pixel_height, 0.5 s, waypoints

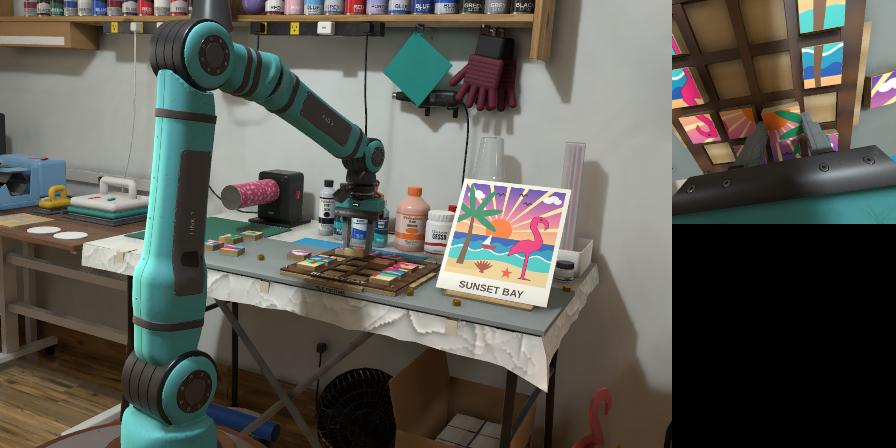R 71 371 1644, 0 100 0, -92 -1 40, 47. Camera 440, 1 19 98, 100 -5 0

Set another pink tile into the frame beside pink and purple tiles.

R358249060500509500491
